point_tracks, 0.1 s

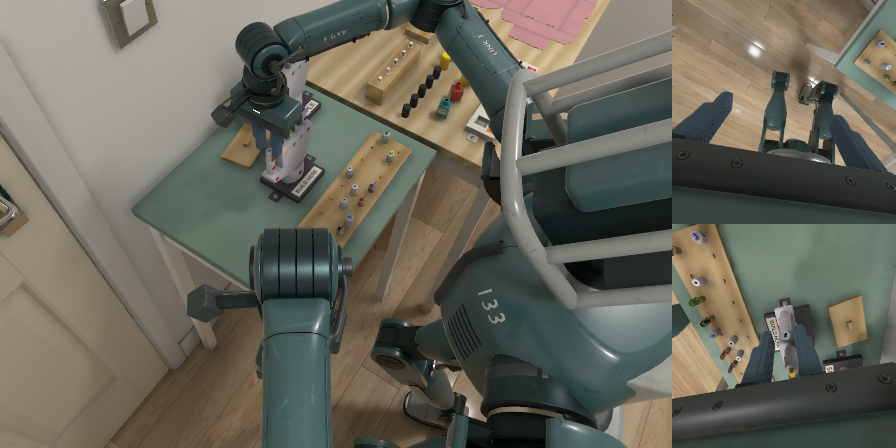R -119 -139 923, -6 53 84, -85 -47 24, 23. L -42 146 578, -5 54 84, 25 -81 53, 110. Base. Camera 877, 5 -54 -84
0: (264.4, 95.0, 0.822)
1: (278.1, 150.4, 0.918)
2: (258.2, 139.8, 0.928)
10: (296.4, 311.2, 0.477)
11: (312.9, 301.7, 0.613)
12: (279.7, 412.1, 0.543)
base: (0.000, 0.000, 0.000)

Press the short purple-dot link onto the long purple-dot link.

0: (264.5, 99.1, 0.794)
1: (279.2, 155.1, 0.891)
2: (257.6, 145.3, 0.900)
10: (296.4, 311.4, 0.477)
11: (312.9, 301.8, 0.613)
12: (279.6, 412.2, 0.543)
